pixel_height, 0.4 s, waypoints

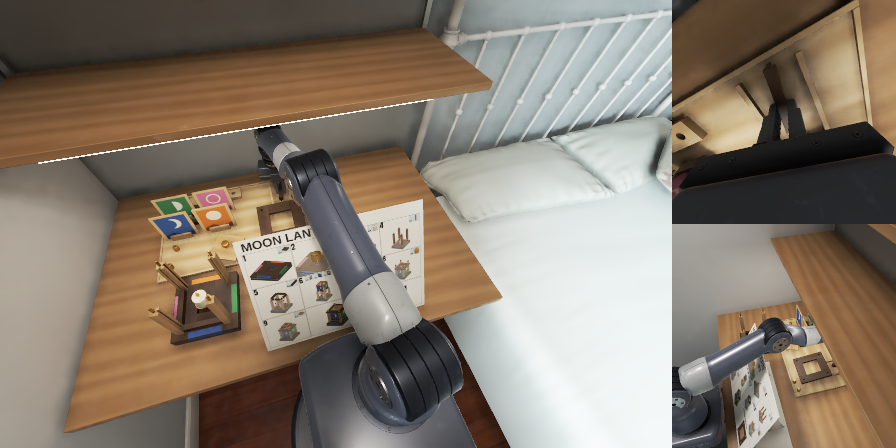R -193 711 686, 0 100 0, 99 0 11, 13. Base. Camera 735, 0 80 60, 100 0 0

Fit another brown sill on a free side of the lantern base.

R277182058499500500487 B500500500
